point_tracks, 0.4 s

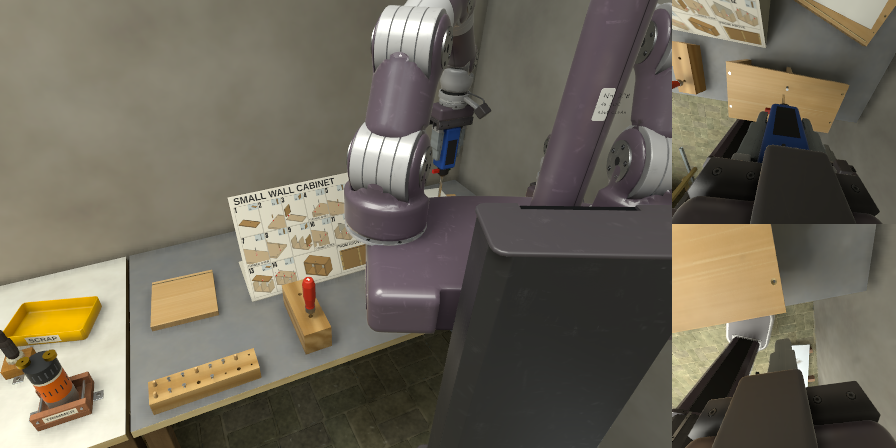R 506 14 1054, 1 83 56, 92 -22 31, 0. L 272 -178 1042, 1 82 57, 93 -22 30, 46. Base. Camera 1659, -2 -82 -57
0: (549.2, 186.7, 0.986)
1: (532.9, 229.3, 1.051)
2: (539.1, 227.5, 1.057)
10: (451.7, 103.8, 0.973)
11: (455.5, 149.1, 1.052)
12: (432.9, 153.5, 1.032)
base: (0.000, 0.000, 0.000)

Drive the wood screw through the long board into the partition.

0: (549.1, 186.9, 0.985)
1: (532.9, 229.5, 1.050)
2: (539.0, 227.7, 1.056)
10: (455.6, 102.7, 0.974)
11: (457.7, 148.2, 1.051)
12: (438.6, 152.0, 1.035)
